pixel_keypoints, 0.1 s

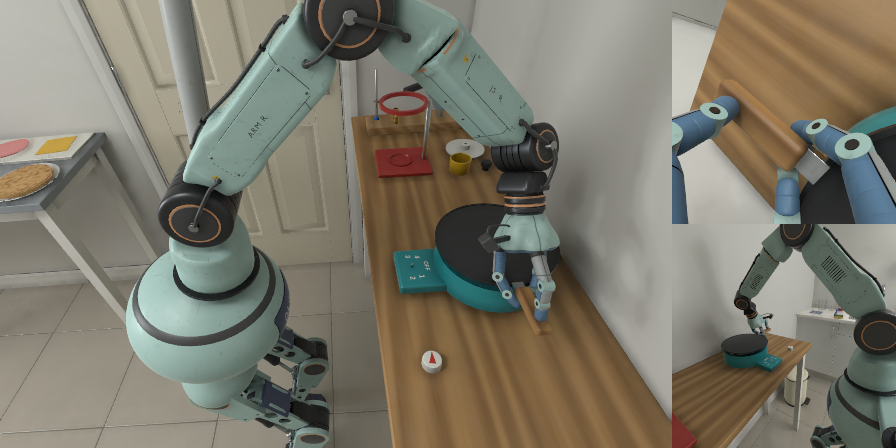R 319 128 618, 9 98 15, 2 -15 99, 33, tips 0 -48 148, 9 9 148, -8 9 148. Base. Camera 625, -8 -74 -67

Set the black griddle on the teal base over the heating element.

R688511494693620514682608489t500505500i492492494m509492494 B500500500
